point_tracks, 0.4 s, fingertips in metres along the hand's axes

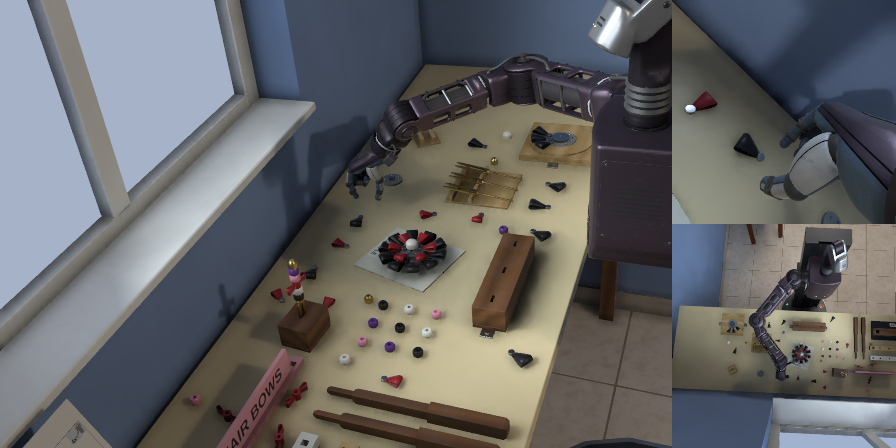R 65 -63 1806, 15 82 55, -92 -8 37, 23, tips 13 14 105, 13 64 105, 5 37 62, -8 34 55, -18 33 50. Base. Camera 1021, -13 -82 -55
0: (358.0, 144.7, 1.740)
1: (375.1, 194.4, 1.798)
2: (356.1, 193.1, 1.814)
3 thumb: (0.013, 0.014, 0.105)
4 index: (0.013, 0.064, 0.105)
5 middle: (0.005, 0.037, 0.062)
6 ring: (-0.008, 0.034, 0.055)
7 little: (-0.018, 0.033, 0.050)
base: (0.000, 0.000, 0.000)

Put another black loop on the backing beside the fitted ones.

0: (352.2, 156.7, 1.747)
1: (368.2, 205.7, 1.806)
2: (349.0, 204.3, 1.821)
3 thumb: (0.013, 0.015, 0.105)
4 index: (0.012, 0.064, 0.106)
7 little: (-0.017, 0.033, 0.050)
